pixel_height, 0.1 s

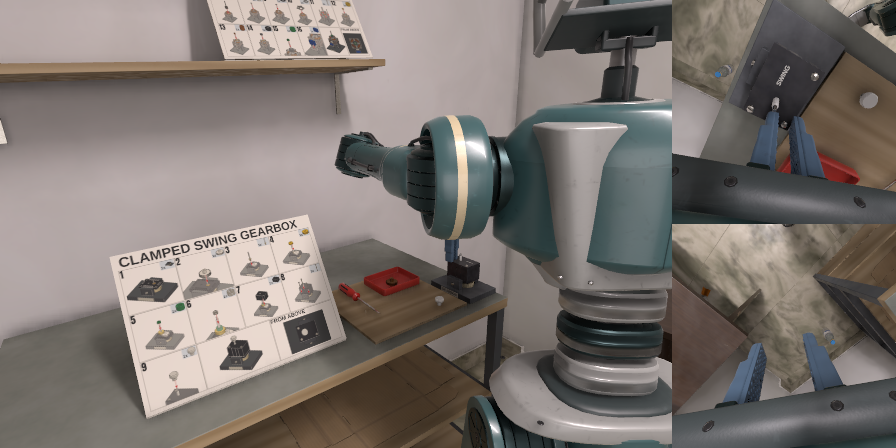R 617 351 912, 0 100 -1, -100 0 3, 40. L 289 433 1021, 0 100 0, -67 0 -74, 13. Base. Camera 530, -2 30 95, 100 6 0

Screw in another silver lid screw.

R602233179 L450255097500442500500 B500500500
